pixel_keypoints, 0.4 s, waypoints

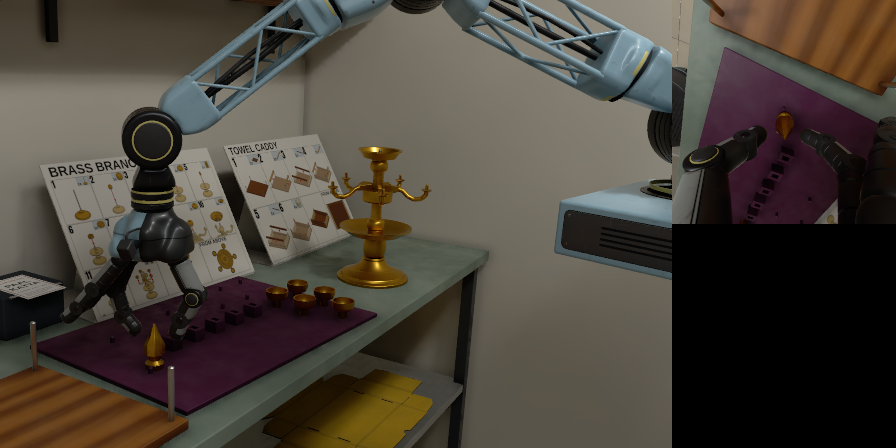R -270 148 1066, -4 97 23, -98 -8 18, 44, tips 0 -35 176, 30 122 159, 0 32 178, -30 124 157. Camera 476, 5 -97 -23

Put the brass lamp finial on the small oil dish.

R319556506340675506301667506t500500500i500504496m500500500r500500500
